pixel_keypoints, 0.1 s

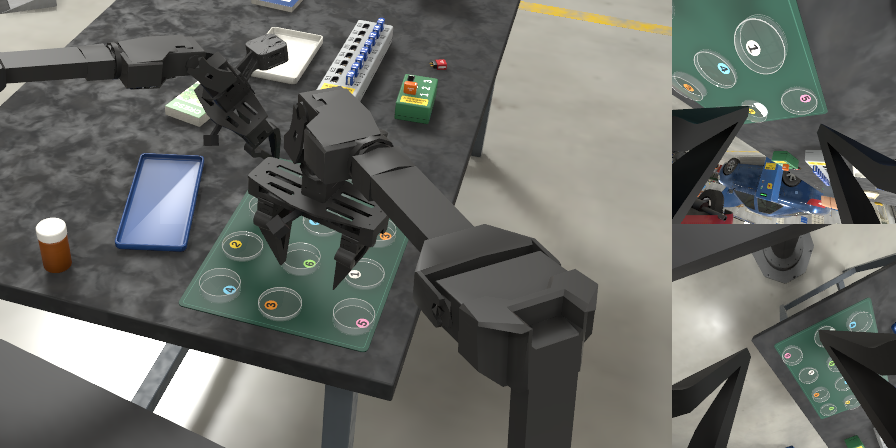R -27 45 1021, -8 75 66, -86 -38 33, 66. L -108 -115 1367, 41 51 75, -57 -50 65, 66. Camera 873, 5 -77 -64

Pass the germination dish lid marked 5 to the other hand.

R482432500 L395316524424366521452406521
